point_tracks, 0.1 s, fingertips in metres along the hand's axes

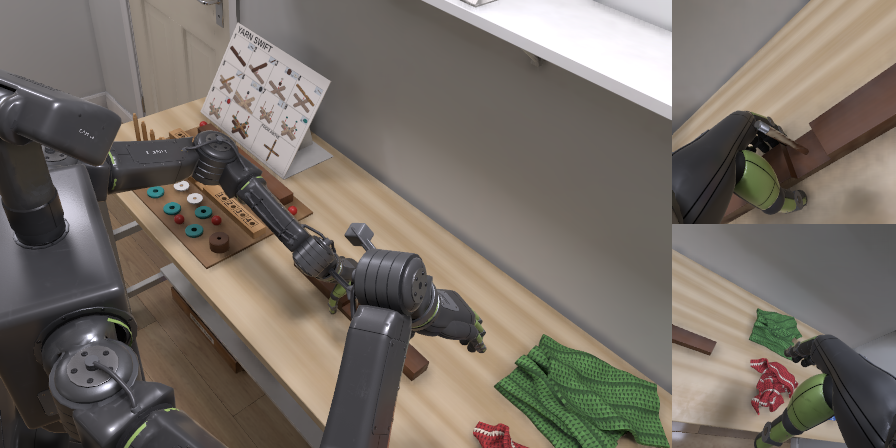R 127 169 808, -9 73 67, 89 -24 39, 96, tips 15 -12 123, 21 106 124, 4 106 125, -13 107 122, -28 104 102. L 25 173 1308, -10 73 68, -76 39 -53, 66, tips 15 -7 125, 21 -87 126, 4 -87 125, -12 -88 122, -28 -90 109. Base. Camera 1023, 9 -73 -67
0: (444.9, 287.9, 0.727)
1: (390.4, 358.2, 0.785)
2: (459.2, 331.1, 0.831)
3 thumb: (0.015, -0.012, 0.123)
4 index: (0.021, 0.106, 0.124)
5 middle: (0.004, 0.106, 0.125)
6 ring: (-0.013, 0.107, 0.122)
7 little: (-0.028, 0.104, 0.102)
10: (352.5, 263.2, 1.227)
11: (331.7, 308.2, 1.285)
12: (360.0, 290.9, 1.331)
13 thumb: (0.015, -0.007, 0.125)
14 index: (0.021, -0.087, 0.126)
15 middle: (0.004, -0.087, 0.125)
16 ring: (-0.012, -0.088, 0.122)
17 little: (-0.028, -0.090, 0.109)
base: (0.000, 0.000, 0.000)

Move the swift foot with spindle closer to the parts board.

0: (445.0, 287.9, 0.727)
1: (390.5, 358.4, 0.785)
2: (459.3, 331.3, 0.831)
10: (352.5, 263.1, 1.227)
11: (332.4, 307.7, 1.287)
12: (359.4, 291.1, 1.330)
13 thumb: (0.015, -0.010, 0.125)
14 index: (0.021, -0.083, 0.126)
15 middle: (0.004, -0.082, 0.125)
16 ring: (-0.012, -0.083, 0.122)
17 little: (-0.028, -0.086, 0.109)
